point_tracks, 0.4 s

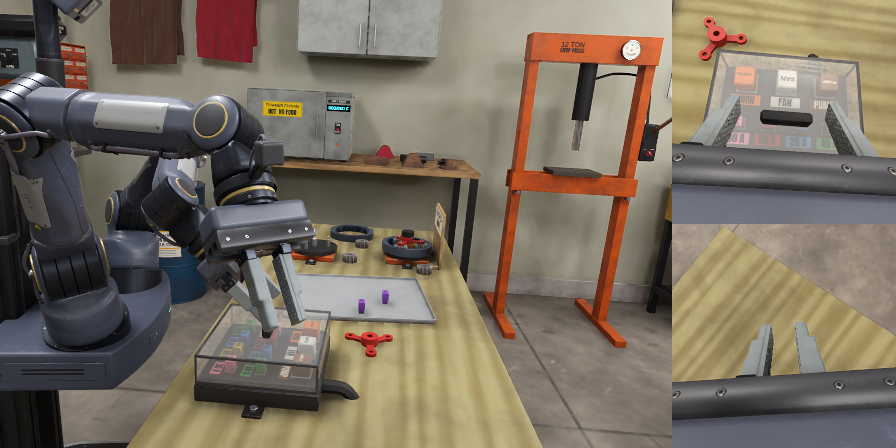R -55 94 534, 32 90 -29, -82 10 -57, 22. L -114 128 855, 68 72 13, -8 25 -96, 84. Base. Camera 472, 5 -97 -25
0: (250.4, 210.4, 0.569)
1: (298.7, 310.1, 0.546)
2: (263.6, 318.3, 0.522)
10: (215.0, 248.5, 0.840)
11: (259.3, 313.4, 0.805)
12: (272.6, 288.5, 0.905)
base: (0.000, 0.000, 0.000)

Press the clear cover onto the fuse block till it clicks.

0: (250.3, 210.3, 0.569)
1: (298.6, 310.0, 0.546)
2: (263.5, 318.1, 0.523)
10: (199.3, 204.8, 0.868)
11: (241.4, 265.7, 0.834)
12: (256.2, 246.7, 0.934)
